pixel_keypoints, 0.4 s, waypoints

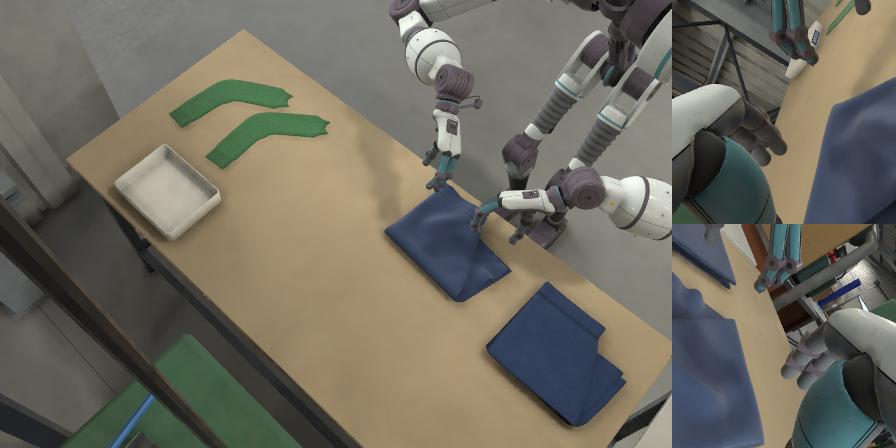R 266 -143 1812, -38 71 59, 10 67 -73, 90, tips 22 2 153, 30 113 155, 6 112 155. L 421 19 1720, -37 72 59, 92 35 15, 88, tips 21 -4 153, 30 -113 155, 6 -112 154. Base. Camera 1677, -2 -48 -88

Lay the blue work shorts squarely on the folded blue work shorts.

R604393484587421490585457497t500506500i500494500m500493500 L666477487665529495630522493t500497500i500505500m500504500
